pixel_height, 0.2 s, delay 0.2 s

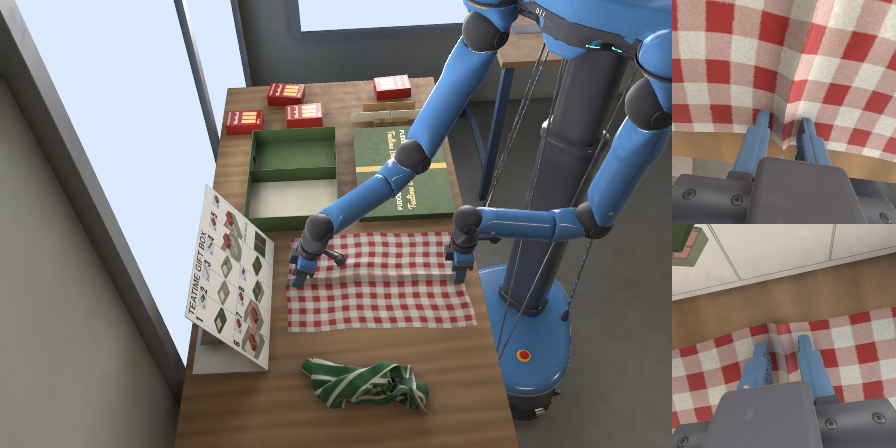R -168 1379 1029, -34 94 0, -1 0 100, 29. L 283 1383 1034, 0 100 0, -1 0 100, 30. Base. Camera 1397, -3 75 67, 100 4 0

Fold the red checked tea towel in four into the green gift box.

R297278015501500499480 L457273011501500499480 B500500500
